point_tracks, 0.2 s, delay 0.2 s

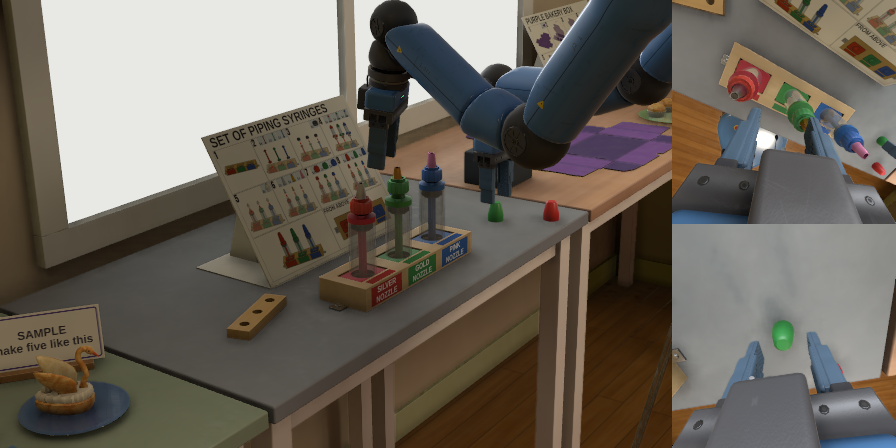R 321 -62 2105, 3 95 32, 64 -26 72, 53. L 77 -115 1751, -7 90 43, 33 -39 86, 53. Base. Camera 1554, -3 -94 -33
0: (496.0, 134.0, 2.067)
1: (485.4, 196.8, 2.079)
2: (504.7, 188.0, 2.131)
10: (387.2, 85.5, 1.699)
11: (387.2, 147.1, 1.783)
12: (374.5, 161.7, 1.720)
base: (0.000, 0.000, 0.000)

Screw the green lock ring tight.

0: (496.0, 134.4, 2.066)
1: (485.3, 197.1, 2.079)
2: (504.7, 188.3, 2.131)
10: (392.2, 83.8, 1.713)
11: (373.9, 145.4, 1.790)
12: (400.1, 159.6, 1.737)
